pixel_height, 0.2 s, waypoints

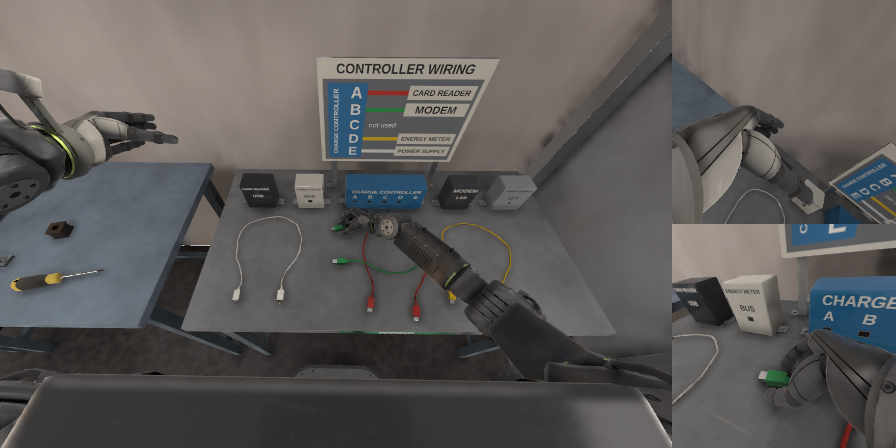R 18 642 439, -71 70 -9, -6 6 100, 22, tips 13 15 105, 13 63 105, 5 37 62, -9 34 55, -18 33 50. L -286 231 347, 65 45 61, 72 -11 -68, 81, tips 13 10 103, 18 -89 104, 3 -89 105, -11 -90 102, -24 -88 86. Base. Camera 663, 0 82 57, 100 0 0

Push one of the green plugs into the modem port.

R340226015500500500499t500500500i500500500m500500500r500500500l501500500 L158129431 B500500500
